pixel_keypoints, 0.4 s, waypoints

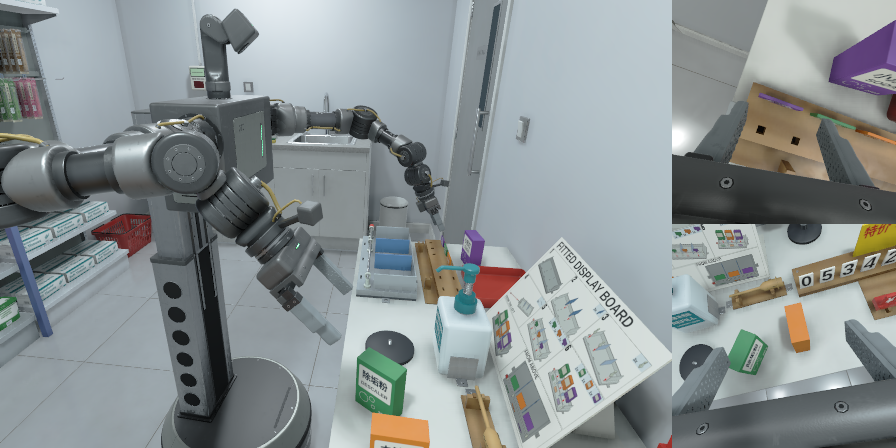R 2 121 539, 68 72 17, -17 37 -91, 110. L 386 2 1403, 44 86 27, 1 30 -95, 66. Base. Camera 607, 1 -93 -38

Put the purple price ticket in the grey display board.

R443536500 L594478511607525513604511511 B500500500
